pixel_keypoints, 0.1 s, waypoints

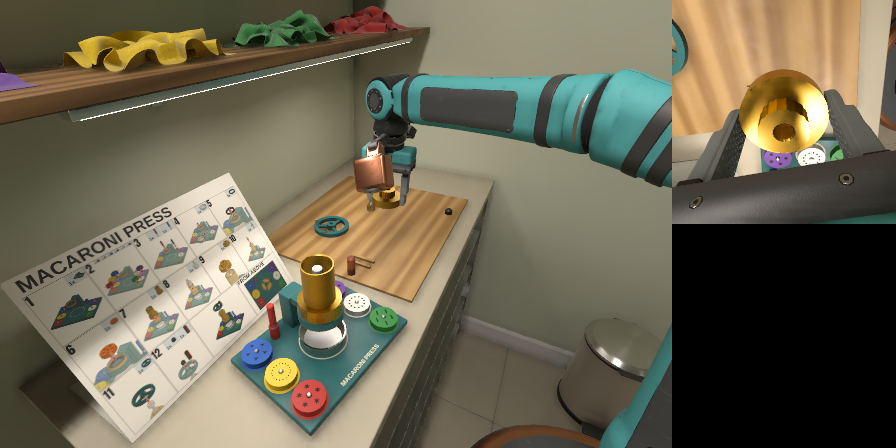R 120 -64 805, 4 85 53, 89 21 -40, 67. Camera 559, -4 -85 -52

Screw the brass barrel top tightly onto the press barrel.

R556393408535471405570475424
